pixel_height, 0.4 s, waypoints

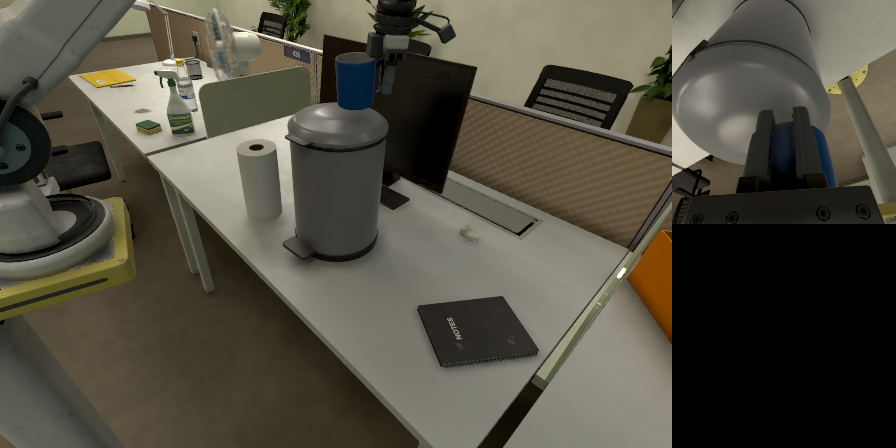R 96 208 712, -5 100 2, 18 3 -98, 13. Camera 606, 1 60 80, 100 -1 0

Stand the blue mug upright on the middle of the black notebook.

R426104391501554501487
